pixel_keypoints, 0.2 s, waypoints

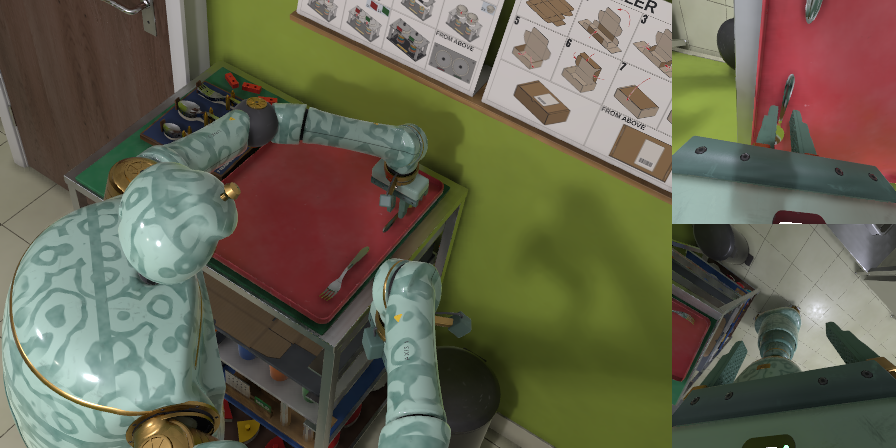R 78 222 1240, -7 65 75, 26 74 -62, 110. L 130 -33 1786, 0 57 82, -81 -48 33, 18. Base. Camera 2225, 7 -65 -75

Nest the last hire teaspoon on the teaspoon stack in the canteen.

R561654500 L563430505
